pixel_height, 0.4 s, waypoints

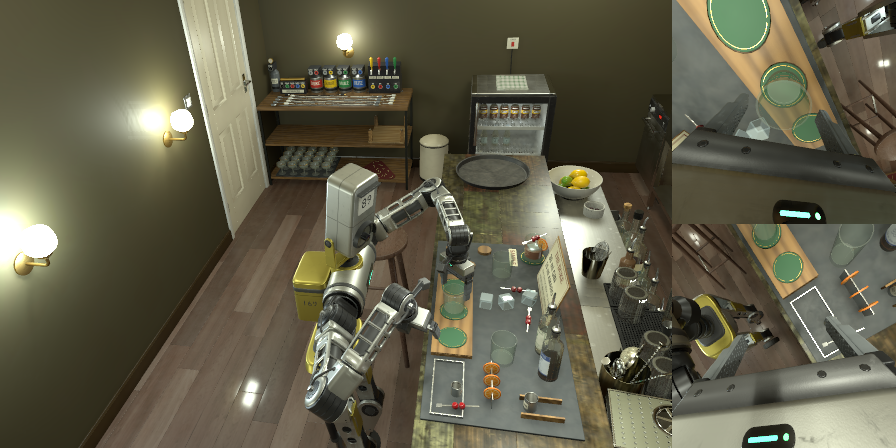R 136 1026 1062, 27 87 42, 84 0 -54, 110. L 297 1132 1338, -1 100 0, -54 0 84, 94. Base. Camera 1249, -4 54 84, 100 8 0

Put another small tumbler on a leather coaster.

R415326223 L468270148 B500500500
